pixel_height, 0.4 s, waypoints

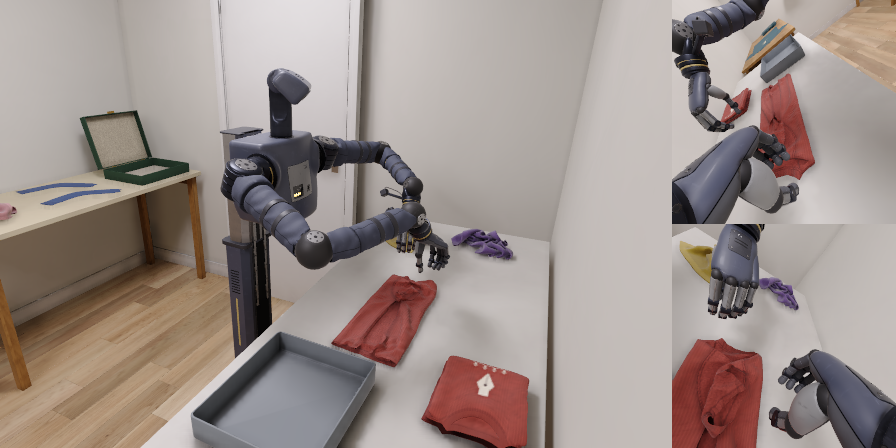R 289 599 1196, 0 100 0, 78 0 63, 34, tips 15 22 124, 21 71 125, 4 71 125, -13 72 122, -27 73 110. L 246 632 1415, -1 100 -2, 25 2 97, 33, tips 15 -23 124, 21 -71 125, 4 -71 126, -12 -72 122, -28 -74 109. Base. Camera 742, 1 36 93, 100 -2 0

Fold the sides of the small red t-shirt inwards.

R434274055494464504501t500500500i500500500m500500500r500500500l500500500 L396265049496516502499t500500500i500500500m500500500r500500500l500500500 B500500500
